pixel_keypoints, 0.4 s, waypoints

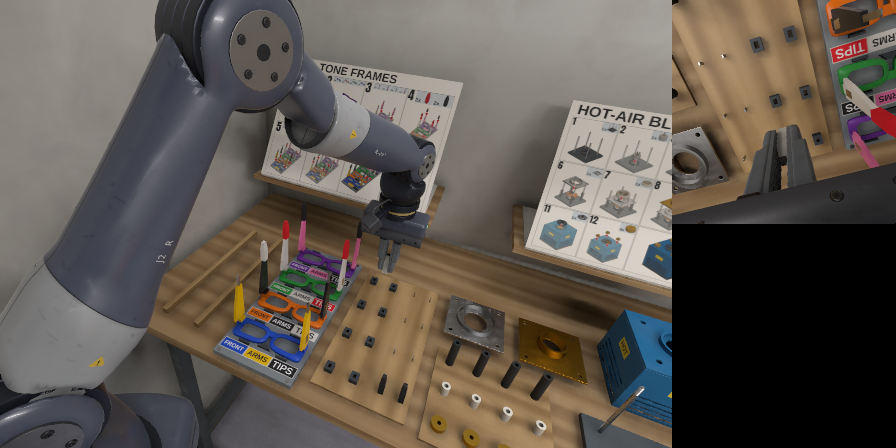R 100 78 682, -7 83 56, -91 -28 30, 9. Camera 568, 8 -83 -55

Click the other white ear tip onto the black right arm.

R510454413508543423499537420
